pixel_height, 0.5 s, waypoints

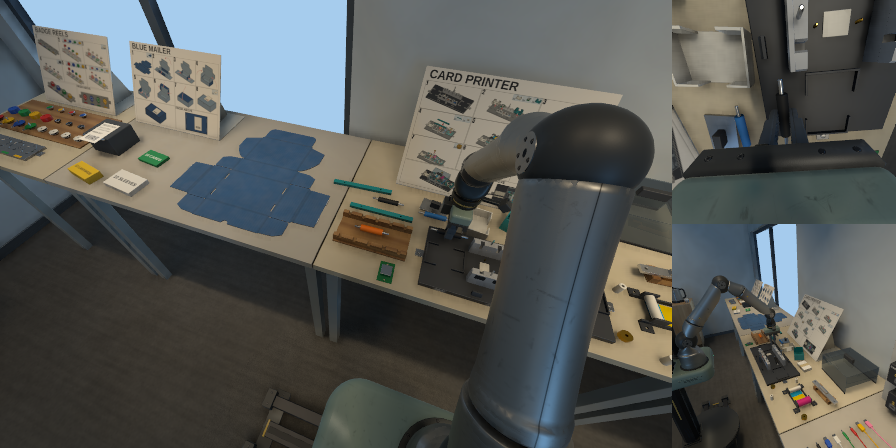R 317 628 489, 1 100 0, -34 0 -94, 15. Base. Head 20 51. Camera 671, 0 77 64, 100 0 0

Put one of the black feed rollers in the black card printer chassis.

R447234029500500500485 B500500500
